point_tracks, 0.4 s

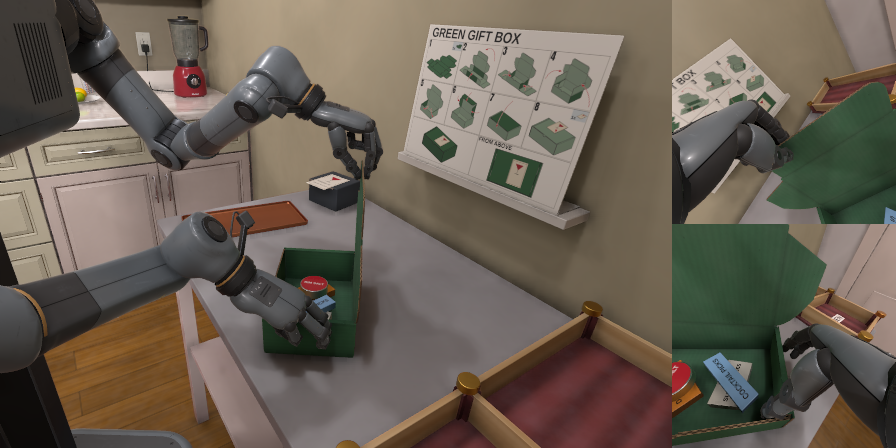R -65 169 695, 15 66 74, 88 25 -41, 84, tips 17 -4 124, 28 97 124, 6 97 125, -13 40 67. L 46 -96 752, 24 87 43, -97 21 13, 0, tips 16 -40 123, 24 -53 125, 6 -54 124, -13 -42 57. Base. Camera 529, 4 -89 -45
0: (277.9, 284.7, 0.607)
1: (270.8, 313.7, 0.717)
2: (323.2, 335.5, 0.674)
3: (0.017, -0.004, 0.124)
4: (0.028, 0.097, 0.124)
5: (0.006, 0.097, 0.125)
6: (-0.013, 0.040, 0.067)
10: (345.2, 103.8, 0.701)
11: (355.2, 171.0, 0.754)
12: (366.0, 168.5, 0.751)
13: (0.016, -0.040, 0.123)
14: (0.024, -0.053, 0.125)
15: (0.006, -0.054, 0.124)
16: (-0.013, -0.042, 0.057)
base: (0.000, 0.000, 0.000)

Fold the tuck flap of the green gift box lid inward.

0: (277.3, 284.3, 0.607)
1: (270.4, 313.5, 0.717)
2: (322.7, 335.2, 0.674)
3: (0.017, -0.004, 0.123)
4: (0.028, 0.096, 0.124)
10: (319.6, 113.0, 0.709)
11: (350.3, 173.0, 0.757)
12: (359.9, 167.7, 0.752)
13: (0.020, -0.064, 0.112)
14: (0.023, -0.040, 0.119)
15: (0.006, -0.042, 0.118)
16: (-0.013, -0.041, 0.058)
